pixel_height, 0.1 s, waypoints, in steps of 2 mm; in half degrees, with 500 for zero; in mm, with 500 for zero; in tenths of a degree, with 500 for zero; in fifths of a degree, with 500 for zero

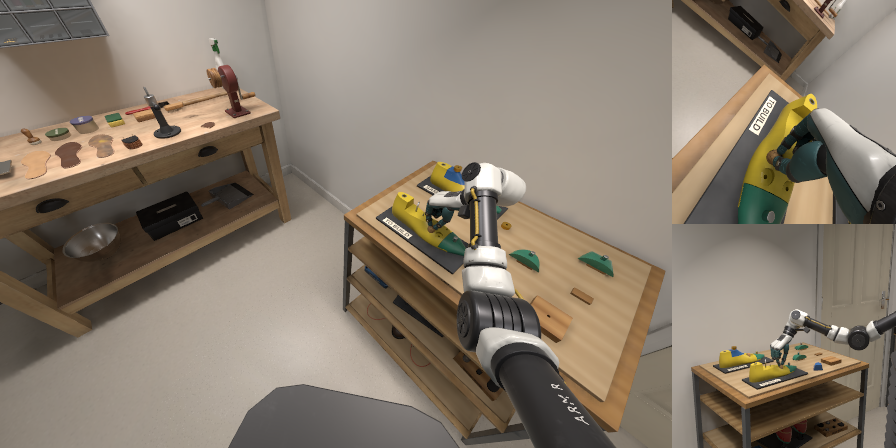R 292 542 516, 0 100 1, -65 -1 76, 0, tips 15 38 124, 16 56 126, 6 44 75, -10 40 66, -21 39 60. Base. Head 10 43. Camera 1426, -1 72 69, 100 1 0

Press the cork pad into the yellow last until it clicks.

R434221447499499499500i500500500m500501499r500500500l500500500 B500499500
